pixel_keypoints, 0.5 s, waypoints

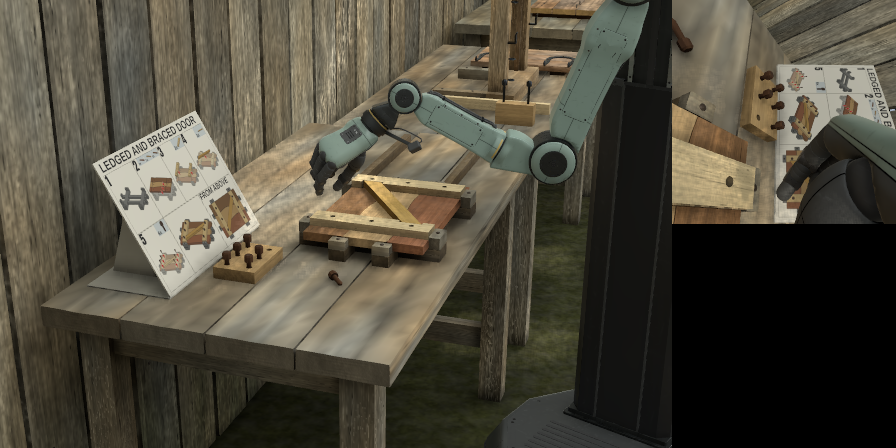R -15 -82 2296, -31 67 68, -81 19 -56, 15, tips 19 32 149, 21 80 150, 8 53 89, -13 48 80. Base. Camera 870, -1 -93 -36

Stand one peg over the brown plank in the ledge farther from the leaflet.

R491404477499484457487487459t500501500i500500499m500500500r500500500 B500500500
